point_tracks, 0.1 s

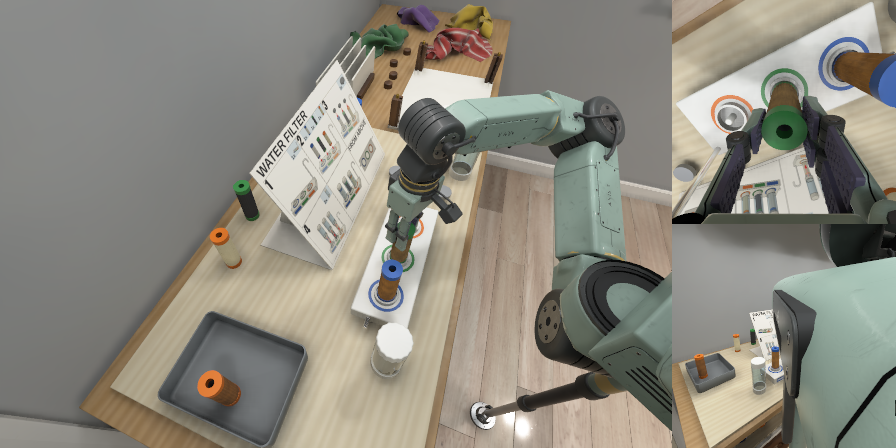R 137 16 647, 2 59 81, -73 56 -39, 36. Base. Camera 685, -2 -59 -81
0: (414.0, 191.0, 0.549)
1: (412.4, 223.1, 0.657)
2: (394.3, 239.0, 0.636)
base: (0.000, 0.000, 0.000)

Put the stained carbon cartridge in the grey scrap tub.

0: (415.3, 186.1, 0.540)
1: (412.0, 220.8, 0.646)
2: (396.5, 234.3, 0.628)
